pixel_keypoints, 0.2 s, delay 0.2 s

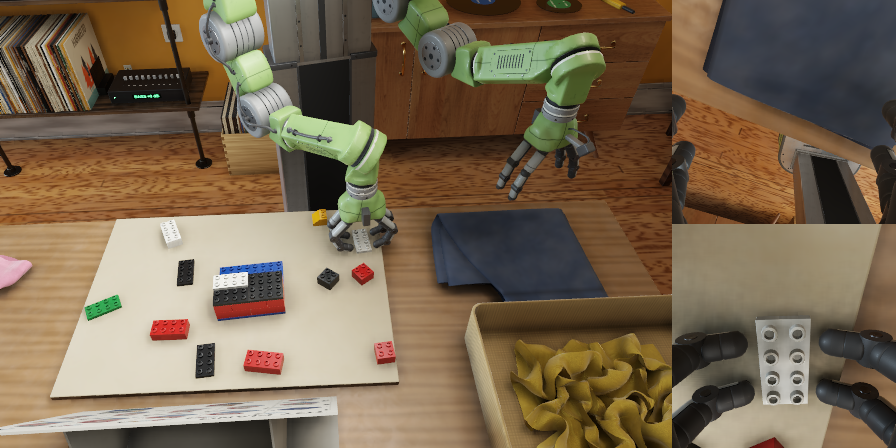R 55 41 1112, 3 71 71, 99 -13 9, 42, tips 18 -29 131, 18 29 131, -18 29 131, -18 -28 130. L 404 -92 1044, 2 71 71, -90 31 -29, 126, tips 18 74 147, 18 -74 147, -18 -74 147, -18 74 147. Base. Camera 824, -2 -71 -71

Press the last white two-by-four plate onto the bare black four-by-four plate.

R525465501512530501535525501t500506500i500495500m500495500r500505500 L715355500 B500500500
